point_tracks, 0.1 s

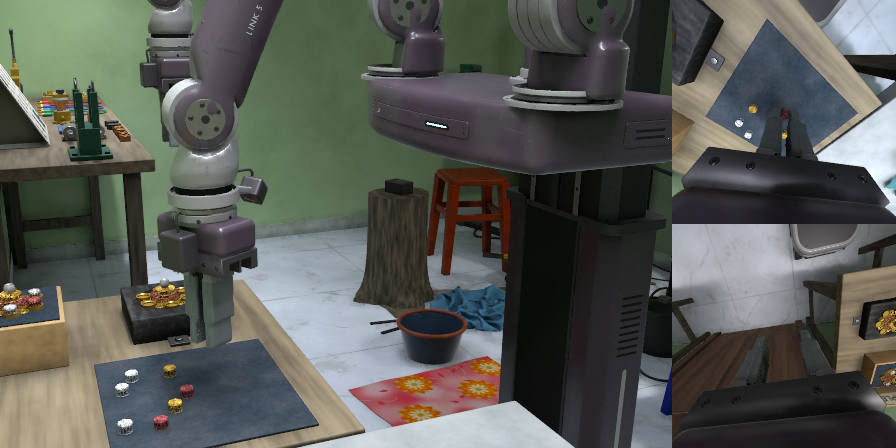R -254 -138 1181, -1 96 27, 40 25 -88, 45. L -129 110 776, 0 96 27, 79 16 -59, 13. Base. Camera 1180, 0 -96 -27
0: (170.0, 57.3, 1.149)
1: (169.8, 132.3, 1.210)
2: (178.2, 138.3, 1.153)
10: (204.0, 217.9, 0.744)
11: (221.0, 333.7, 0.767)
12: (199.4, 325.9, 0.786)
base: (0.000, 0.000, 0.000)

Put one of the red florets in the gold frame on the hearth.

0: (169.7, 57.5, 1.149)
1: (169.5, 132.5, 1.210)
2: (177.9, 138.5, 1.153)
10: (179.5, 197.9, 0.781)
11: (196.1, 308.4, 0.805)
12: (176.8, 302.2, 0.823)
